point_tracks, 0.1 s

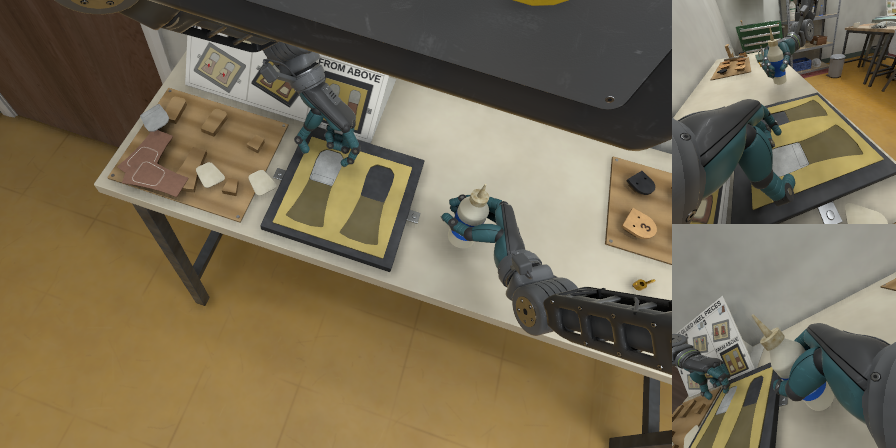R 201 -22 823, -78 -27 56, 55 -72 42, 15, tips 15 31 123, 20 60 125, 4 61 124, -13 65 121. L -20 -123 909, -17 79 59, -95 -30 13, 44, tips 9 -4 114, 15 -84 115, 6 -44 74, -10 -41 66. Base. Camera 793, 5 -46 -88
0: (522.6, 229.8, 0.756)
1: (447.7, 217.4, 0.816)
2: (457.0, 202.7, 0.830)
3: (0.015, 0.031, 0.123)
4: (0.020, 0.060, 0.125)
5: (0.004, 0.061, 0.124)
6: (-0.013, 0.065, 0.121)
10: (335.1, 97.9, 0.839)
11: (308.6, 153.2, 0.913)
12: (340.7, 162.7, 0.905)
13: (0.009, -0.004, 0.114)
14: (0.015, -0.084, 0.115)
15: (0.006, -0.044, 0.074)
16: (-0.010, -0.041, 0.066)
base: (0.000, 0.000, 0.000)

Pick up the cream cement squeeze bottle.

0: (531.4, 220.7, 0.728)
1: (455.4, 204.4, 0.790)
2: (460.8, 196.1, 0.799)
3: (0.017, 0.042, 0.120)
4: (0.020, 0.053, 0.122)
5: (0.004, 0.060, 0.123)
6: (-0.012, 0.063, 0.120)
10: (329.4, 84.7, 0.815)
11: (303.4, 141.2, 0.891)
12: (328.6, 151.2, 0.882)
13: (0.014, -0.013, 0.114)
14: (0.015, -0.081, 0.115)
15: (0.006, -0.043, 0.074)
16: (-0.010, -0.041, 0.065)
